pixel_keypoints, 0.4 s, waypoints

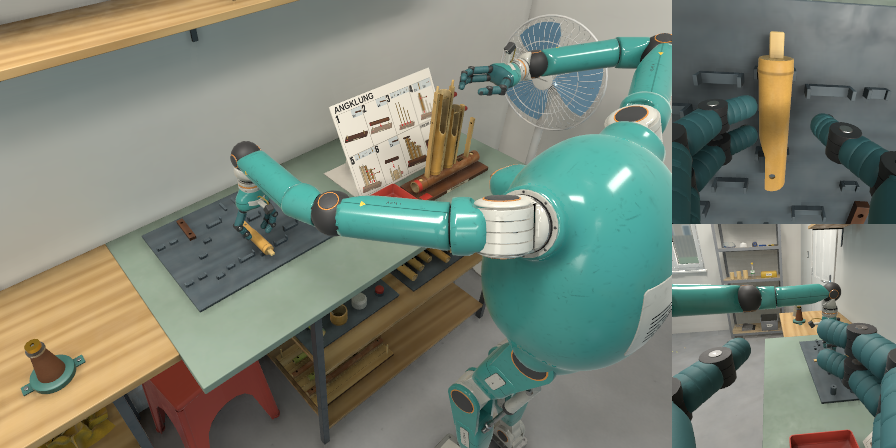R 346 -346 1235, -83 38 -42, -56 -54 62, 46, tips 0 -32 146, 12 31 147, -12 31 147. L -211 17 1314, 0 76 65, -77 42 -48, 37, tips 0 27 146, 12 -26 147, -12 -26 147. Base. Camera 961, -2 -75 -66

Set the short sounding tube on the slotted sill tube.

R668276500644300502627288498t500500500i500499500m500499500 L421474526416533523436517526t500500500i500499500m500500501 B500500500
